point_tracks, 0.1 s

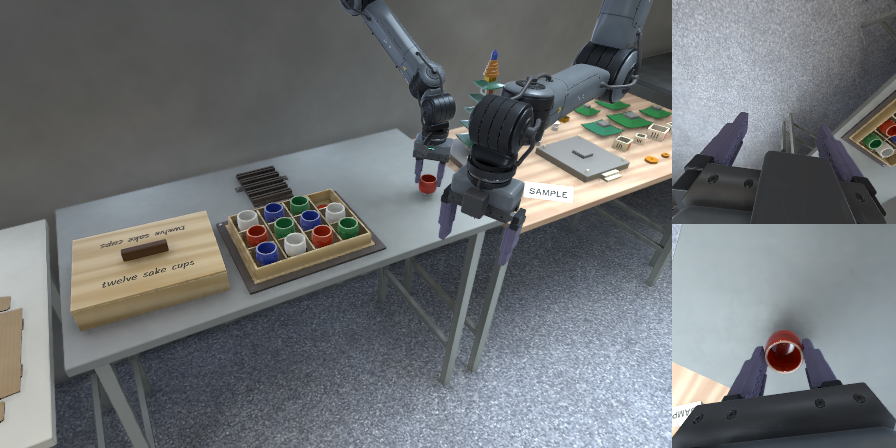R 257 -125 1338, 0 79 61, -95 -19 25, 48. L 225 29 786, 0 79 61, -78 -38 50, 94. Base. Camera 770, 0 -79 -61
0: (432.9, 139.1, 1.265)
1: (440.0, 180.1, 1.329)
2: (415.5, 175.9, 1.347)
10: (487.4, 178.1, 0.713)
11: (442.4, 227.5, 0.814)
12: (507.1, 255.2, 0.758)
base: (0.000, 0.000, 0.000)

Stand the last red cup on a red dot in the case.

0: (433.6, 127.5, 1.244)
1: (438.9, 169.4, 1.310)
2: (417.6, 165.9, 1.325)
10: (487.3, 178.1, 0.713)
11: (442.2, 227.4, 0.815)
12: (507.0, 255.2, 0.758)
